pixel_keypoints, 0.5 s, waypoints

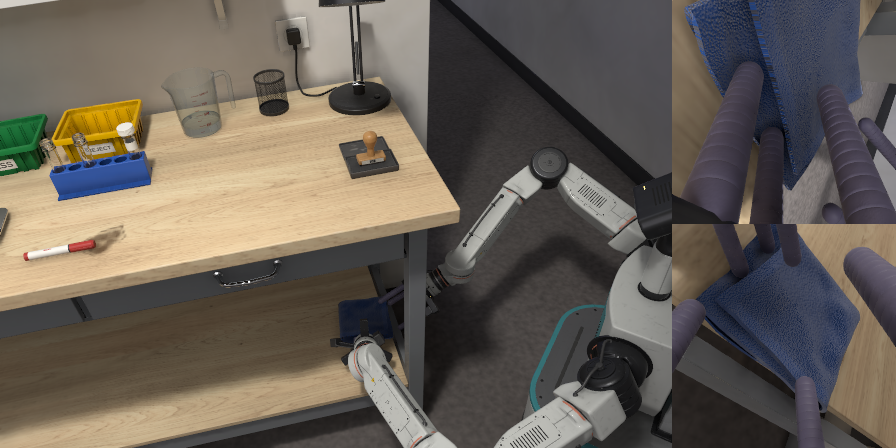R 168 260 1678, -80 56 21, -55 -56 -61, 100. L 87 335 1678, 2 -10 99, -9 -99 -10, 43. Camera 1605, -9 -77 -64

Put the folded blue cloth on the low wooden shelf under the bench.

R590591500566636498548608497 L529682501526646501528681501
